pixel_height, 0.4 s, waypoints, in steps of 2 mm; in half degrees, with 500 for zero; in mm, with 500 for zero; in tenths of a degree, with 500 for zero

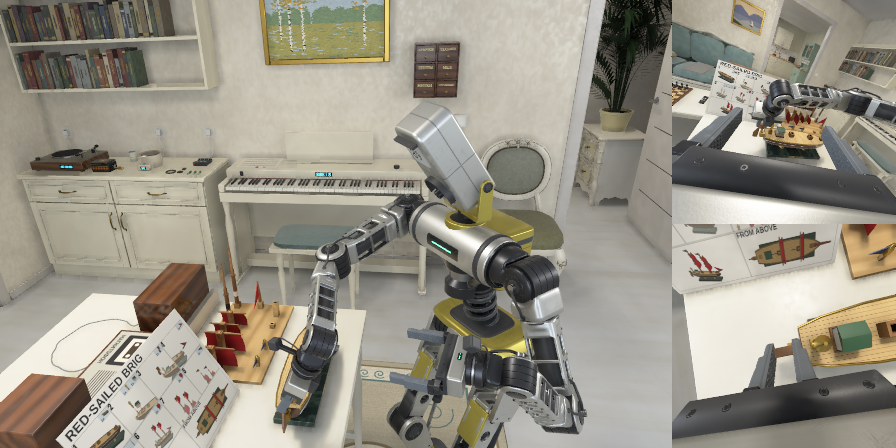R -156 826 816, -45 89 8, 16 -1 99, 23. L 110 622 728, -91 7 41, 40 -13 91, 110. Base. Camera 1725, -2 42 91, 100 4 0

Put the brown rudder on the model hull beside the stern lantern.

R284406439499501500477 L404354551 B500500500
